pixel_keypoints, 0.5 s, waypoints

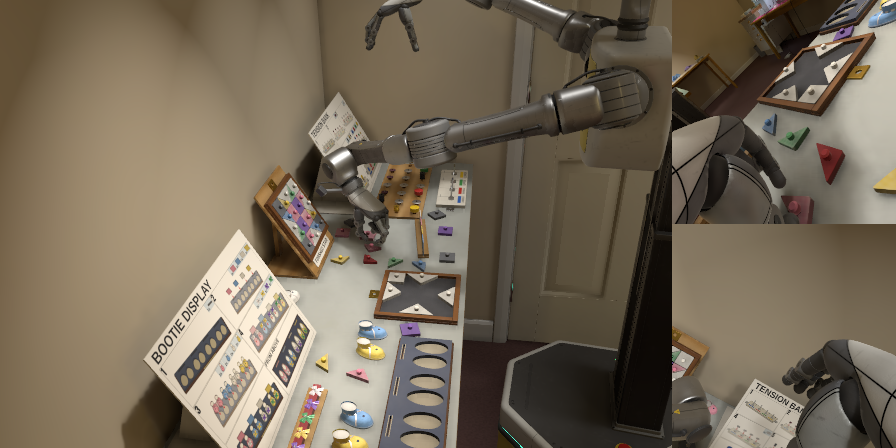R 149 -469 1618, 1 87 49, -94 -15 29, 104, tips 9 -10 133, 25 112 135, 7 113 135, -11 113 131. L 100 48 1704, 11 89 44, -77 -21 61, 14, tips 16 -29 122, 18 -73 124, 7 -47 80, -11 -43 71. Camera 880, -6 -88 -47

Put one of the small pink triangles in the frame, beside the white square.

R557162500578236500533231500 L531473504532529502538533506t501492500i501509500m500500499r500500500
